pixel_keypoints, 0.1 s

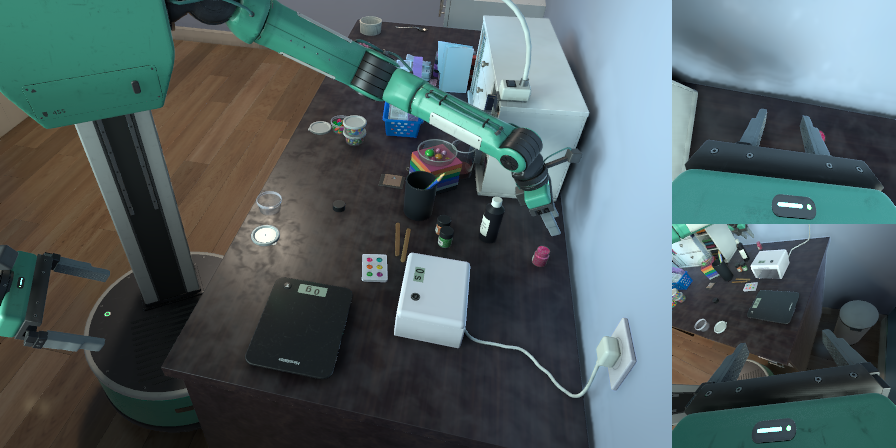R -351 123 758, 76 28 58, 22 73 -64, 110. L 490 -6 1165, 53 70 47, -24 65 -72, 50. Camera 857, 0 -74 -68

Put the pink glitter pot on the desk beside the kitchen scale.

R170598500265570500258681500 L695444472712521478710490479
